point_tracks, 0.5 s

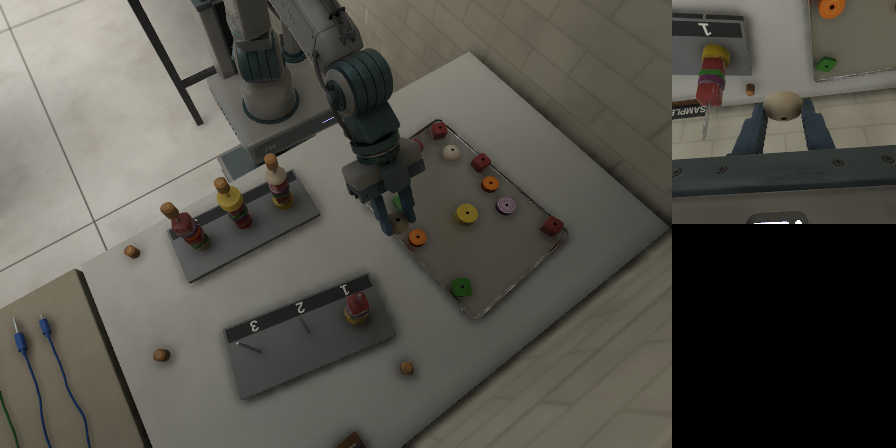R 100 -5 587, 32 79 52, 86 -47 19, 34. Base. Camera 712, -1 -40 -92
0: (378.2, 154.0, 0.524)
1: (383.1, 227.7, 0.581)
2: (410.5, 212.2, 0.592)
base: (0.000, 0.000, 0.000)

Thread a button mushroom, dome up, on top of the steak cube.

0: (349.0, 202.4, 0.456)
1: (349.9, 281.7, 0.512)
2: (384.1, 267.9, 0.520)
